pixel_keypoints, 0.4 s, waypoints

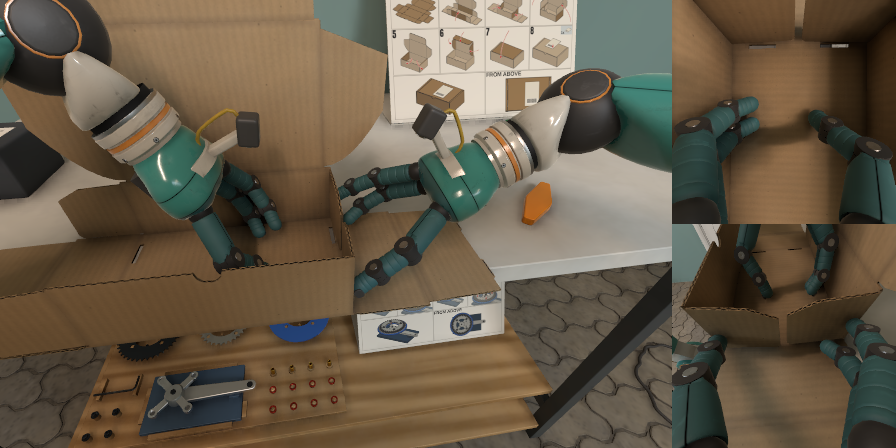R 22 10 352, -84 47 27, -11 -63 77, 109, tips 0 -69 148, 12 70 148, -12 46 148. L -83 23 359, 45 61 65, 11 68 -72, 50, tips 0 34 145, 12 -33 147, -12 -33 146. Base. Head -8 39. Camera 1045, 0 -78 -63

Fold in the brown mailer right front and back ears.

R653427496557552553539477454t500530502i500475502m500485498 L349429518427580512429505520t500505501m500499500 B500500500
